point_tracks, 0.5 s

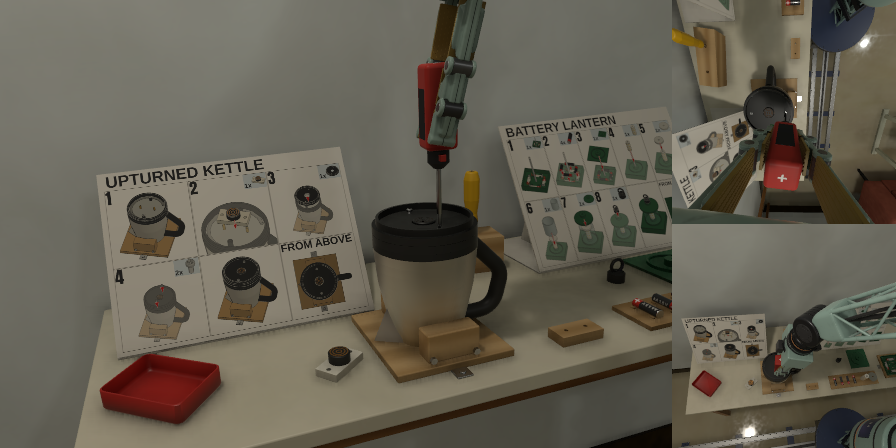R 132 -130 728, -16 95 25, 14 28 -95, 41. Camera 1194, -7 -95 -29
0: (456.3, 25.7, 0.697)
1: (429.9, 120.1, 0.757)
2: (444.5, 125.1, 0.699)

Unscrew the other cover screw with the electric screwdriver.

0: (456.3, 29.8, 0.698)
1: (430.9, 124.1, 0.754)
2: (443.3, 128.7, 0.704)
